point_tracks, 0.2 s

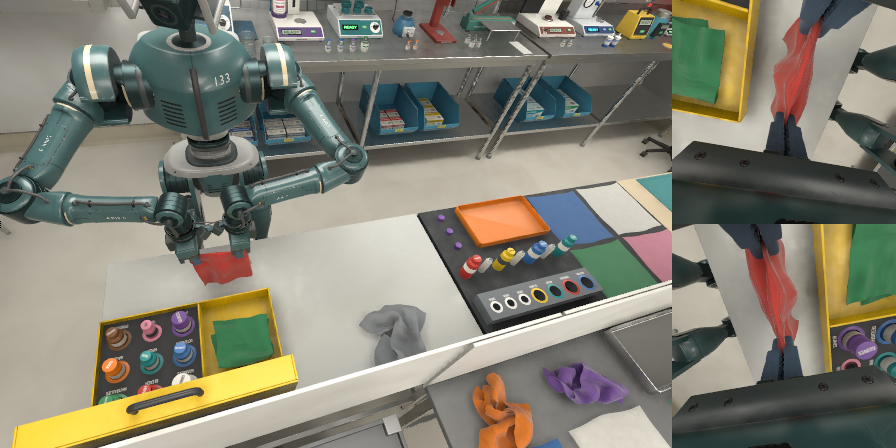R -374 94 933, -6 60 79, 31 77 -56, 3. L -268 79 960, -18 62 76, -30 -77 56, 3. Base. Camera 961, 13 -62 -77
0: (182.7, 231.9, 0.837)
1: (195.1, 254.5, 0.939)
2: (195.9, 261.6, 0.926)
10: (236.4, 224.6, 0.869)
11: (237.4, 248.0, 0.967)
12: (238.6, 254.9, 0.954)
base: (0.000, 0.000, 0.000)

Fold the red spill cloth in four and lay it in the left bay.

0: (186.5, 241.8, 0.830)
1: (198.6, 263.9, 0.930)
2: (199.4, 270.2, 0.919)
10: (240.3, 233.7, 0.862)
11: (240.9, 256.9, 0.959)
12: (242.1, 263.0, 0.947)
